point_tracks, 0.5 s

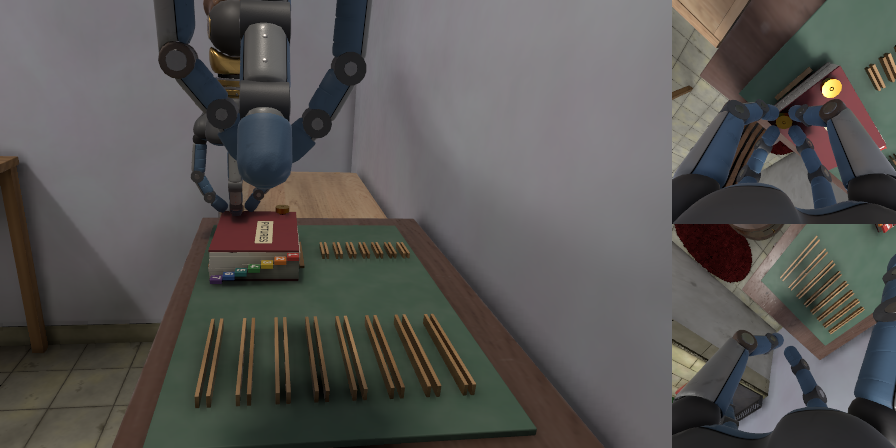R -48 -60 333, -5 94 34, 99 0 14, 9, tips 0 -14 179, 146 0 157, 0 14 179, -146 0 158. L -174 -38 844, -6 94 34, 98 -1 18, 27, tips 0 23 178, 23 0 178, -1 -24 178, -23 0 177. Base. Camera 1217, 5 -94 -34
0: (265.8, -62.5, 0.292)
1: (244.2, 135.4, 0.331)
2: (286.6, 136.6, 0.335)
3: (0.000, -0.014, 0.179)
4: (0.146, 0.000, 0.157)
5: (0.000, 0.014, 0.179)
6: (-0.146, 0.000, 0.158)
10: (234.4, 132.3, 0.803)
11: (249.2, 201.3, 0.848)
12: (221.5, 201.2, 0.840)
13: (0.000, 0.023, 0.178)
14: (0.023, 0.000, 0.178)
15: (-0.001, -0.024, 0.178)
16: (-0.023, 0.000, 0.177)
base: (0.000, 0.000, 0.000)

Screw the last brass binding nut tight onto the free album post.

0: (265.8, -63.4, 0.292)
1: (244.0, 134.7, 0.331)
2: (286.7, 135.9, 0.335)
6: (-0.146, 0.000, 0.157)
10: (234.1, 132.0, 0.803)
11: (244.4, 197.3, 0.866)
12: (226.0, 204.8, 0.821)
13: (0.000, 0.026, 0.179)
14: (0.025, 0.000, 0.179)
15: (0.000, -0.026, 0.178)
16: (-0.025, 0.000, 0.178)
